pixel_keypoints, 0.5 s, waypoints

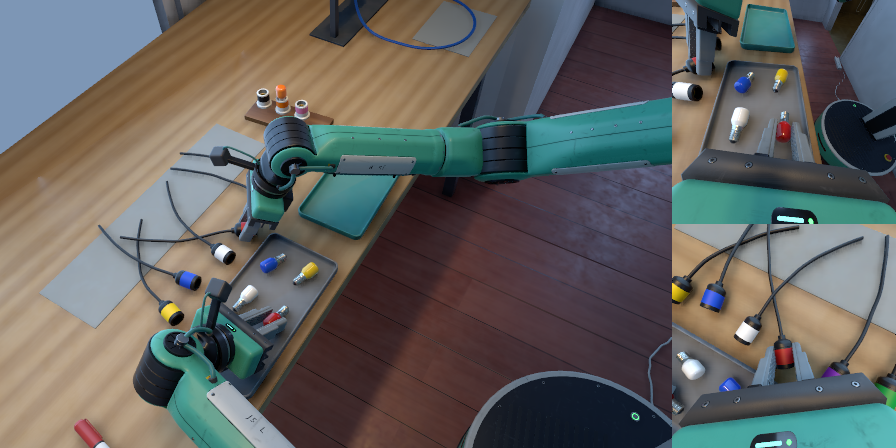R -160 6 950, -43 59 68, -13 -79 60, 25. L -101 150 836, 51 -13 85, 77 50 -38, 21. Camera 1578, 0 -61 -80

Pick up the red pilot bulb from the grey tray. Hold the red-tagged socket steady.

R444428508422506509420484501 L380663459442635466424616464
